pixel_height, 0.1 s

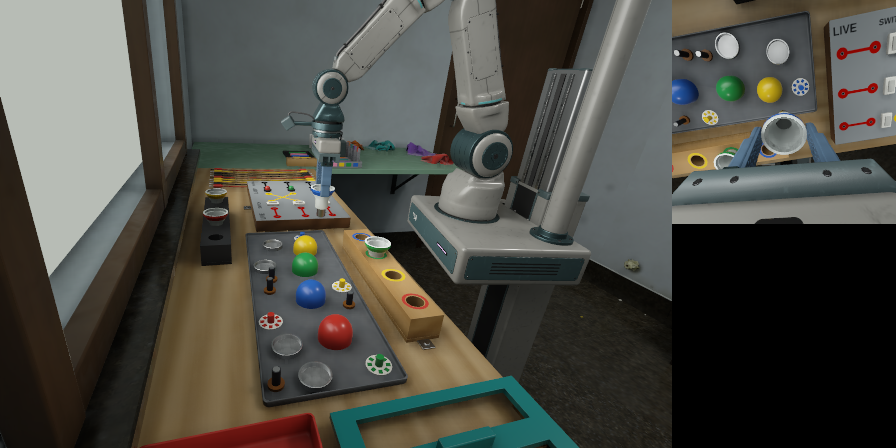R -12 247 812, 0 100 1, -20 -1 98, 57. Camera 408, 3 39 92, 100 -8 0

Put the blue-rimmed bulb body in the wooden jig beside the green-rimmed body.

R344193154500500499495
